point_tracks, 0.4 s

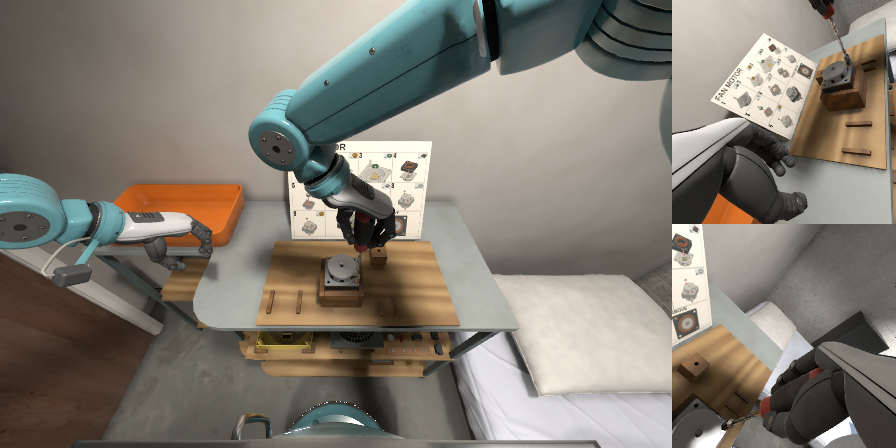R 47 27 401, -2 71 70, 100 4 -1, 18, tips 16 29 124, 23 62 125, 7 62 124. L -287 67 447, 1 69 73, -64 56 -52, 31, tips 15 -24 124, 24 -70 125, 6 -70 125. Base. Head 0 47. Camera 576, 0 -68 -73
0: (369.9, 181.5, 0.316)
1: (350.8, 237.6, 0.401)
2: (371.9, 238.4, 0.400)
3: (0.016, 0.029, 0.124)
4: (0.023, 0.062, 0.125)
5: (0.007, 0.062, 0.124)
10: (156.0, 213.7, 0.360)
11: (178.5, 265.1, 0.434)
12: (203.5, 248.8, 0.461)
13: (0.015, -0.024, 0.124)
14: (0.024, -0.070, 0.125)
15: (0.006, -0.070, 0.125)
base: (0.000, 0.000, 0.000)
head: (0.000, 0.823)

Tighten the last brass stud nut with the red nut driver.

0: (366.6, 180.3, 0.317)
1: (357.7, 240.2, 0.396)
2: (364.9, 233.0, 0.407)
3: (0.017, 0.043, 0.120)
4: (0.022, 0.055, 0.123)
5: (0.006, 0.056, 0.122)
10: (156.4, 213.6, 0.360)
11: (178.8, 265.0, 0.434)
12: (203.7, 248.8, 0.461)
head: (0.002, 0.824)
